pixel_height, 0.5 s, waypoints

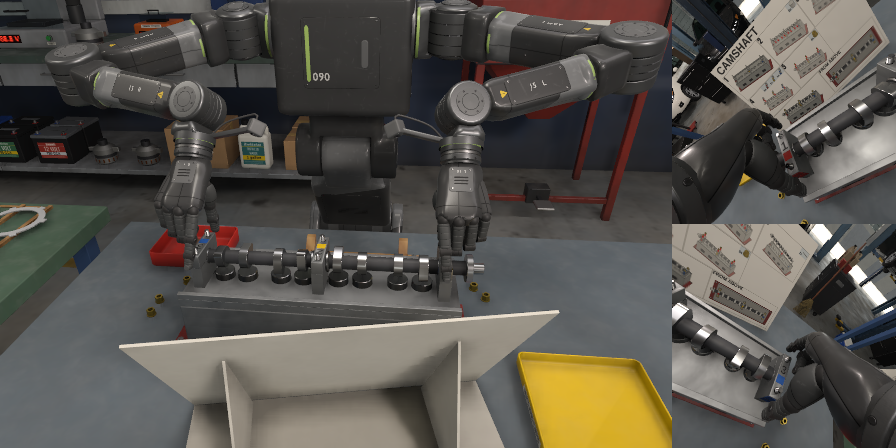R -230 420 669, 0 100 0, -15 0 -99, 68, tips 15 -9 124, 15 104 124, 7 44 74, -10 40 66, -22 39 59. L 158 419 622, 0 100 0, 13 0 99, 66, tips 15 9 124, 15 -101 125, 6 -44 75, -10 -40 66, -21 -39 59. Base. Camera 582, -1 50 86, 100 2 0

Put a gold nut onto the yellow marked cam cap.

R188226190501472500465t501525484i501476486m500500500r500500500l500500499 L458224197500531500465t500476484i501526483m500500500r500500500l500500500 B500500500
